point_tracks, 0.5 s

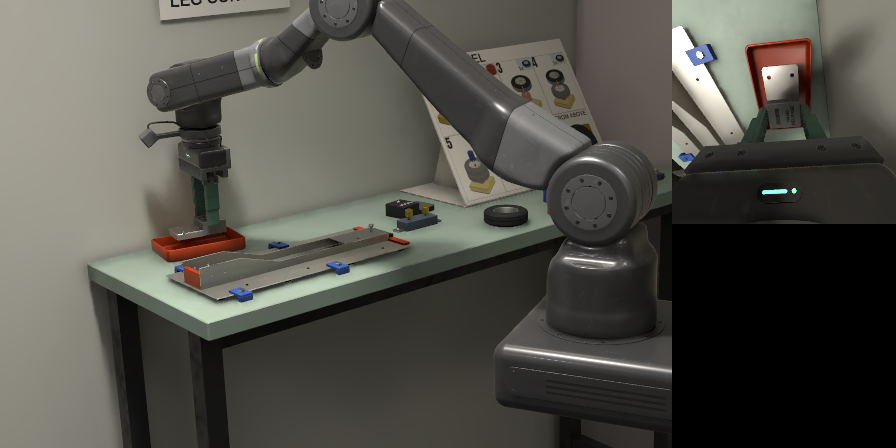R -217 -14 1883, 5 96 27, -45 -22 87, 46. Camera 535, -5 -96 -27
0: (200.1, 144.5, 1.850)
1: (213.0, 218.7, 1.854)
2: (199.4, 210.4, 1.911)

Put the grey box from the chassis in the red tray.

0: (201.5, 156.2, 1.856)
1: (213.3, 229.5, 1.864)
2: (201.7, 222.2, 1.912)
